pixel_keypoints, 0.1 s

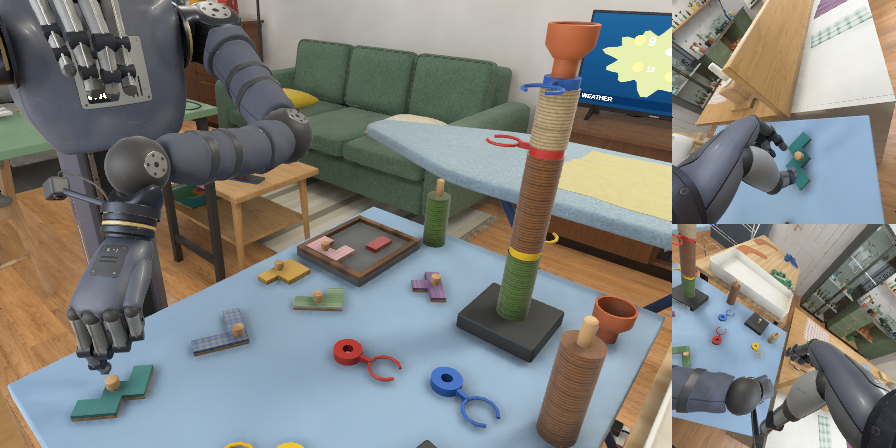R -242 -156 501, -1 89 46, 63 36 -69, 96, tips 15 -12 123, 21 106 124, 4 106 125, -13 107 122, -28 104 102. L -266 151 575, 0 89 46, 13 -46 88, 17, tips 15 -25 124, 15 -69 125, 6 -44 74, -9 -40 66, -21 -39 59. Base. Camera 462, 1 -89 -46

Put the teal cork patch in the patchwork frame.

R243109501 L252580497283689497265722497t500500500i500500500m500500500r500500499l499500499 B500500500
